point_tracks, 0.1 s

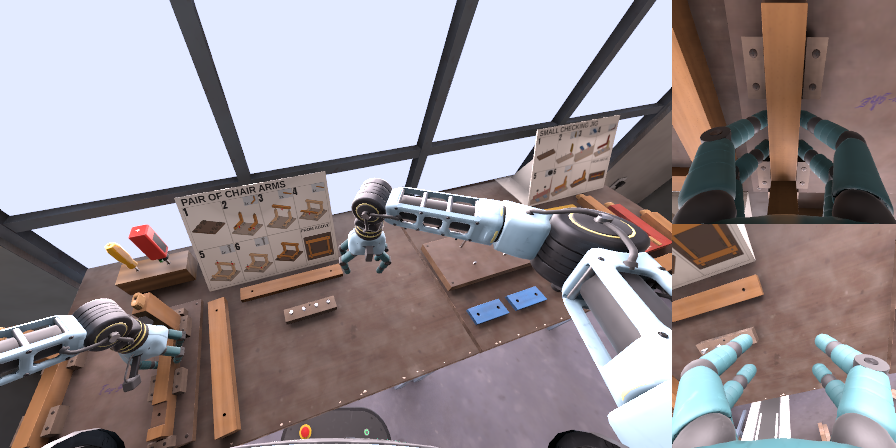R 69 102 622, 0 66 75, 100 -2 2, 64, tips 19 -40 131, 19 40 131, -19 41 131, -19 -40 131. L -412 320 592, 0 65 76, -96 22 -19, 22, tips 19 19 130, 19 -19 131, -19 -19 131, -19 19 130. Base. Head 0 49. Camera 707, 0 -66 -75
0: (366.5, 233.4, 0.532)
1: (345.5, 262.7, 0.622)
2: (378.1, 262.1, 0.623)
3: (0.019, -0.040, 0.131)
4: (0.019, 0.040, 0.131)
5: (-0.019, 0.041, 0.131)
6: (-0.019, -0.040, 0.131)
10: (136.9, 339.1, 0.501)
11: (158.4, 355.6, 0.589)
12: (176.7, 350.2, 0.596)
13: (0.019, 0.019, 0.130)
14: (0.019, -0.019, 0.131)
15: (-0.019, -0.019, 0.131)
16: (-0.019, 0.019, 0.130)
base: (0.000, 0.000, 0.000)
head: (0.002, 0.851)

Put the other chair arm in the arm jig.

10: (136.5, 338.8, 0.500)
11: (157.1, 355.8, 0.587)
12: (177.2, 349.7, 0.595)
13: (0.019, 0.022, 0.130)
14: (0.019, -0.022, 0.131)
15: (-0.019, -0.022, 0.131)
16: (-0.019, 0.022, 0.130)
head: (0.005, 0.851)
